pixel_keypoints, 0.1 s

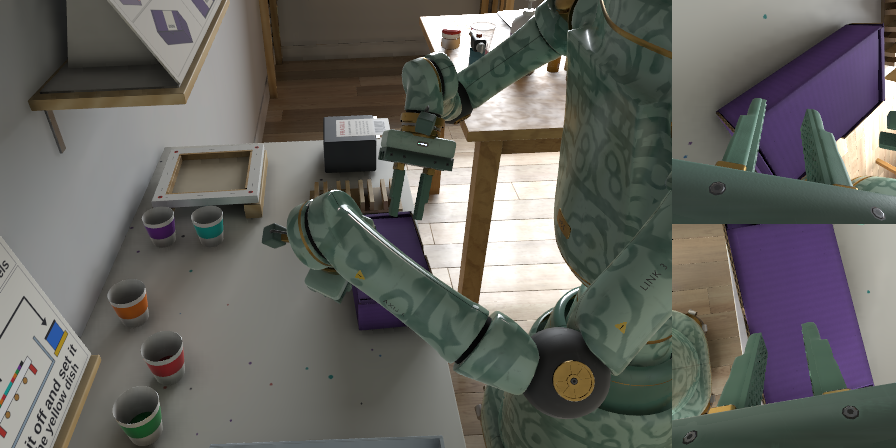R 113 -22 930, -17 98 8, -97 -15 -17, 30. L 21 70 843, 14 30 94, 44 -87 21, 30. Base. Camera 1456, -4 -80 -60

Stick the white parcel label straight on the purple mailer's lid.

R569335551570444544542436544 L511528501530550498507587499 B500500500
